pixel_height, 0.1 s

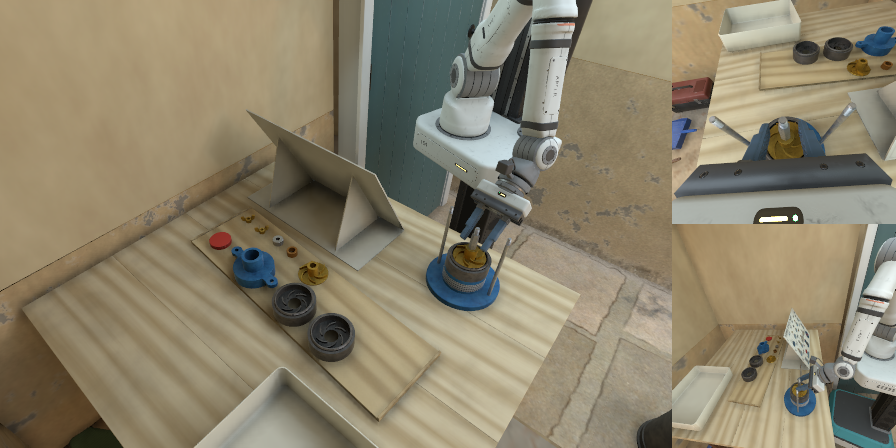R 299 640 651, -55 65 -53, -69 0 73, 40. Base. Camera 778, 0 67 74, 100 0 0

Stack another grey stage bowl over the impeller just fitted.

R474228178500500500500
